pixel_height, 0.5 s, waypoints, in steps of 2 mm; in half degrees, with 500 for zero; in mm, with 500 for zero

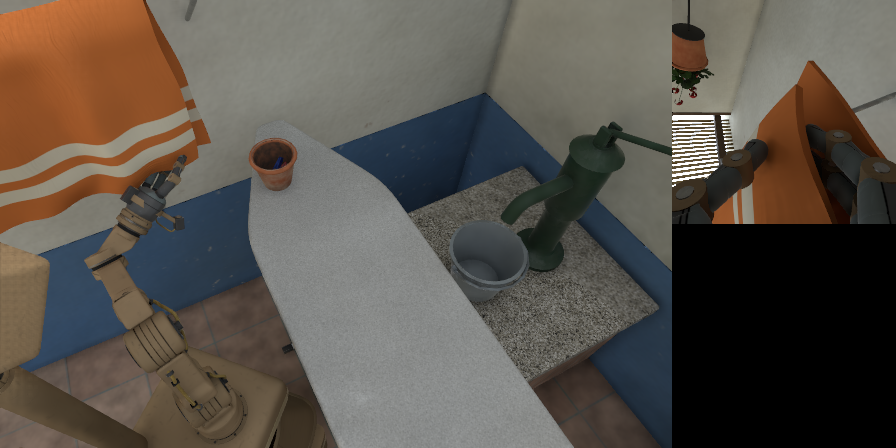R -318 638 608, 53 -37 76, -63 43 65, 19, tips 0 -17 122, 10 17 123, -10 15 123. Camera 1791, -2 82 58, 100 3 0

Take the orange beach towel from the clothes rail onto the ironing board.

R176159576500500500481t500509500i500490500m500489500
